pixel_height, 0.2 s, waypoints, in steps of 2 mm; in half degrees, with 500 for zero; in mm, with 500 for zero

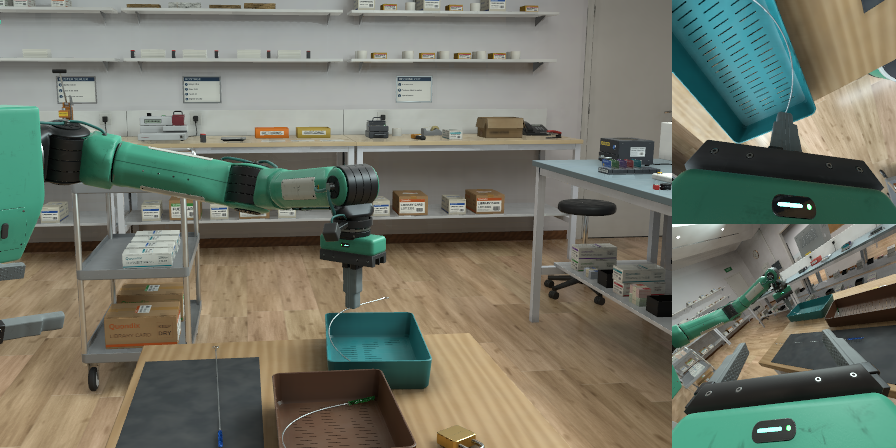R -378 263 933, 71 7 70, 64 34 -69, 110. L 30 386 1335, 0 100 1, -83 0 56, 0. Camera 1265, 0 18 98, 100 0 0

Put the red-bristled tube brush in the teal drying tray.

R032294501 L355303439502534497500
